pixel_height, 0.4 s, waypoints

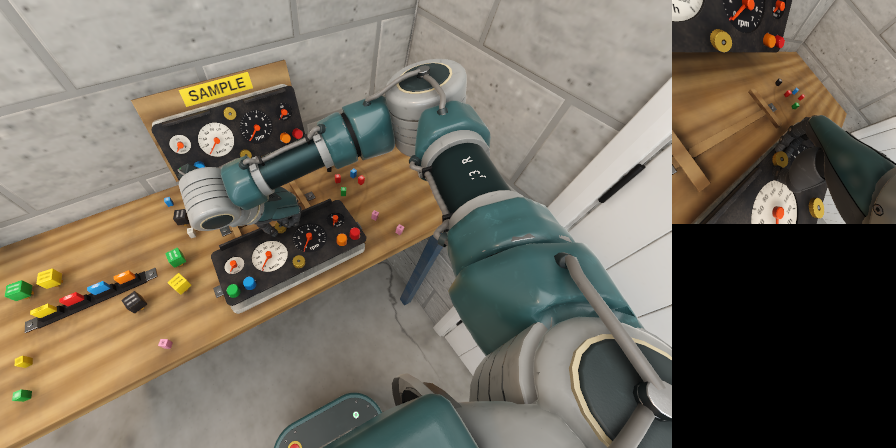R -121 521 356, 1 100 0, 65 0 76, 18, tips 14 31 124, 24 63 125, 6 64 126, -10 43 56, -22 41 51. Base. Camera 587, 0 82 57, 100 0 0

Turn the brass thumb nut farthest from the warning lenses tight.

R278225066500463500505t500498500i500503500m500503500r500499500l500500500 B500500500
